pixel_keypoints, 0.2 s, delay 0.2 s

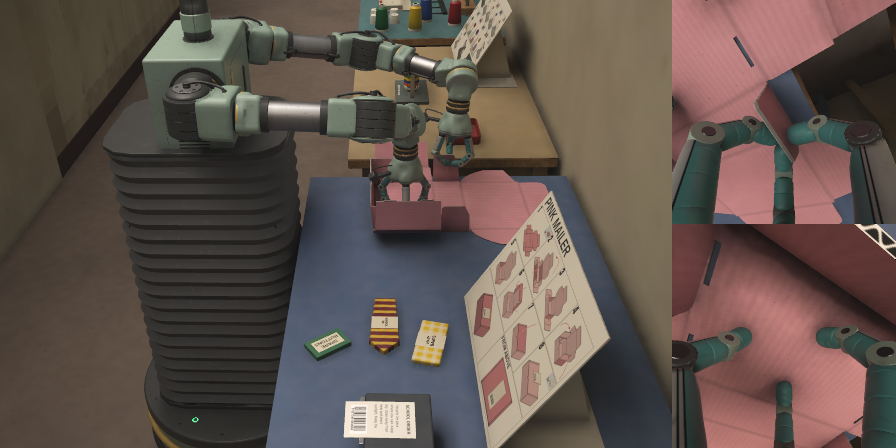R 174 -41 1834, 4 84 55, 4 -55 84, 68, tips 0 -42 144, 36 21 144, -36 21 144. L 306 -158 1945, -6 91 42, 4 -42 91, 8, tips 0 12 133, 10 -6 132, -10 -6 133. Base. Camera 980, -4 -84 -54

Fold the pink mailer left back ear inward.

R568419504568497502566467505t500503500i505507502m495497502 L618347500612409498613414502t500497499i497502499m506504499 B500500500
